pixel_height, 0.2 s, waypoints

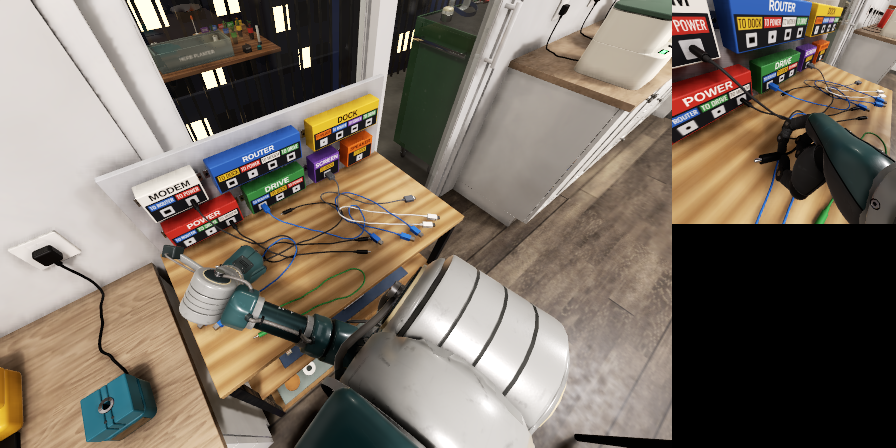R -240 595 330, -38 89 24, 54 1 84, 0, tips 15 37 107, 24 50 108, 6 45 62, -10 43 56, -22 42 51. Base. Head -52 52. Camera 672, 0 78 62, 100 0 0

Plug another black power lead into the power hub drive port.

R229266067500518500500t503509495i496493496m500500500r499500500l501499501 B500500500
